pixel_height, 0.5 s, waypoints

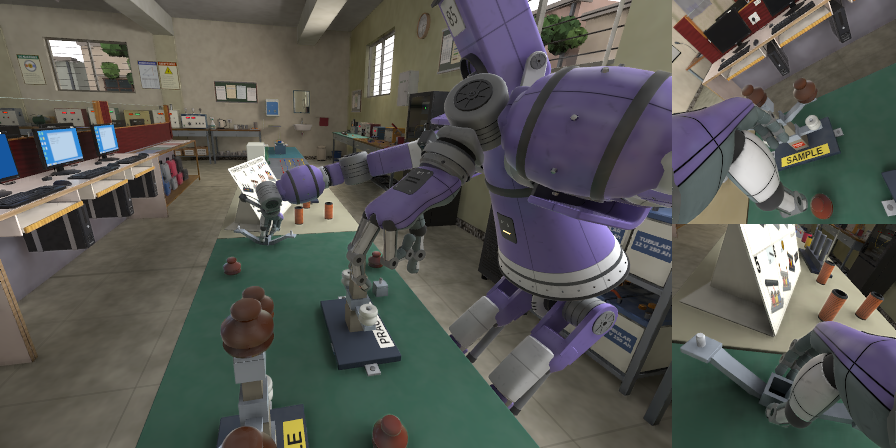R -246 428 1037, -25 97 5, 19 0 98, 34, tips 15 22 124, 24 71 125, 6 71 125, -10 40 66. L 74 192 359, 0 100 0, 89 0 46, 66, tips 15 -6 124, 24 -87 125, 6 -88 125, -10 -40 66. Base. Camera 456, 1 34 94, 100 -2 0

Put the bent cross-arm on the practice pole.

R265237020500500500488t500504500i500492500m501497500r500501499 L391350156500501500499t500500500i500501500m500501500r500500501 B500500500
